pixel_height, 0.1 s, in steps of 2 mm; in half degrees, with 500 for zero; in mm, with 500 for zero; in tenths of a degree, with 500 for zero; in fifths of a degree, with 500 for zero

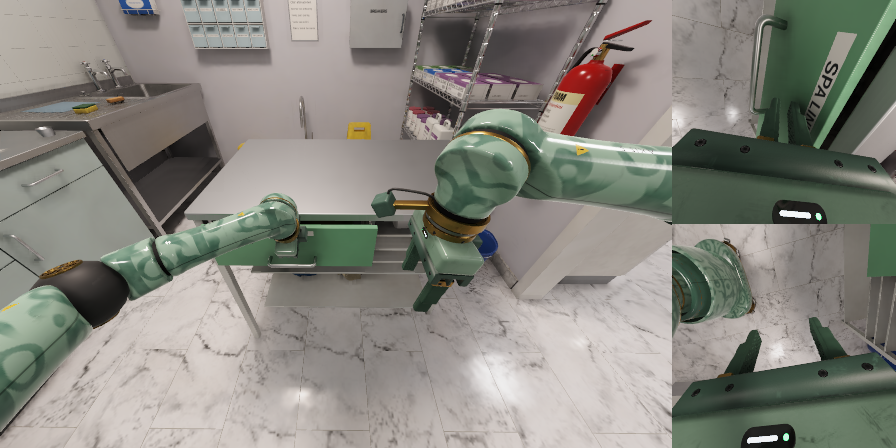R 127 303 215, -11 99 1, 0 -1 100, 66. L -116 457 455, 1 87 49, 0 -49 87, 12. Base. Head 0 40. Camera 1222, 0 64 77, 100 0 0

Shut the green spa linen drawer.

R414281459500500500500 L294242382501499500501 B500500500
